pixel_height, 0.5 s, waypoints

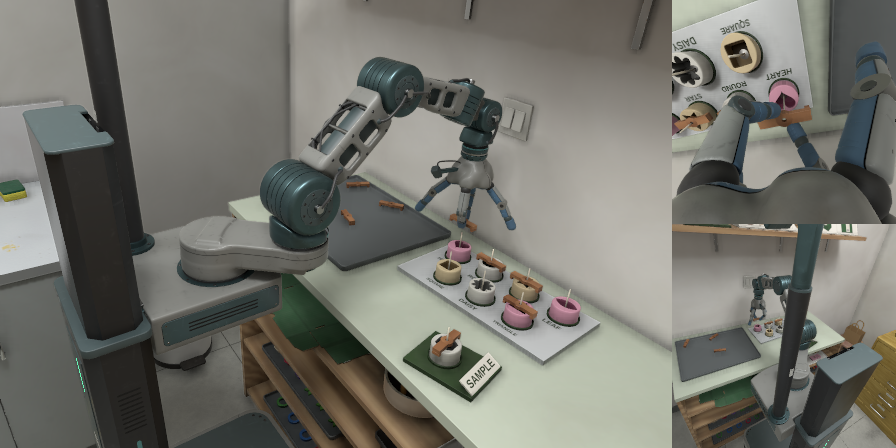R 330 588 1161, 0 100 0, 39 0 92, 20, tips 0 -19 157, 112 0 148, 0 20 157, -112 0 148. Base. Camera 713, 1 47 88, 100 -3 0

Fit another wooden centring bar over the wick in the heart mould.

R461226101500496500486t500502499i501500500m500496498r499500500 B500500500
